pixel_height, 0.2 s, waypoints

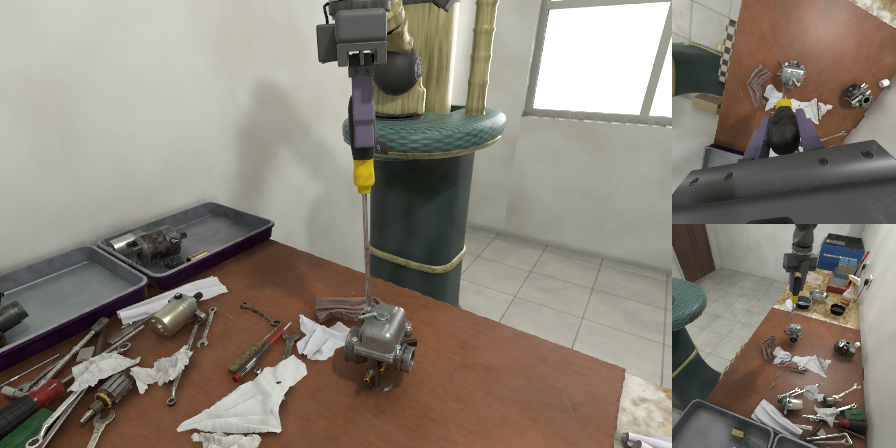R 29 92 461, 3 100 -2, -4 -2 -100, 33. Camera 437, -1 41 91, 100 3 0

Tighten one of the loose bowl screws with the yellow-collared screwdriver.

R362132345502569500490
